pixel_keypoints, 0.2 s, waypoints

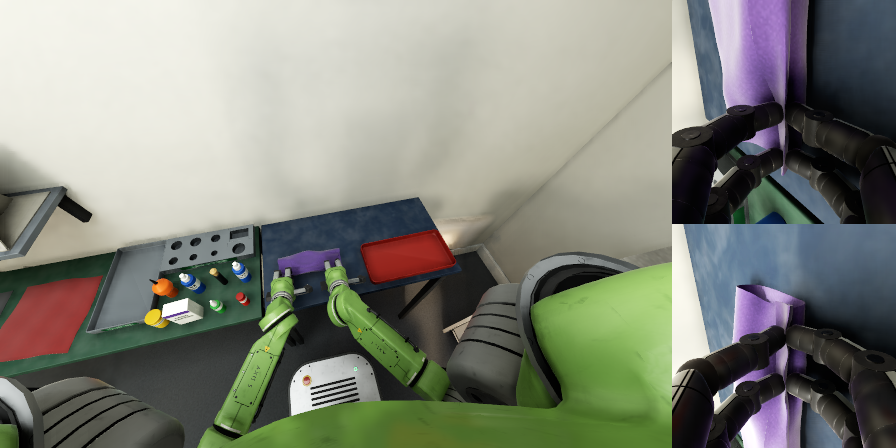R -15 157 817, -16 -24 96, 13 96 26, 0, tips 18 -5 147, 18 9 147, -18 8 146, -18 -7 146. L -180 185 796, -15 -24 96, 13 96 26, 0, tips 18 7 146, 18 -8 146, -18 -6 148, -18 9 146. Base. Head -11 54. Camera 785, 0 -58 -81

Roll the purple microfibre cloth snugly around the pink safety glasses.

R500586499495553494496571504t500481499i500515500m500516501r500483501 L446603502450586506447566496t500517501i500484501m500482498r500515501 B500500500 E504499
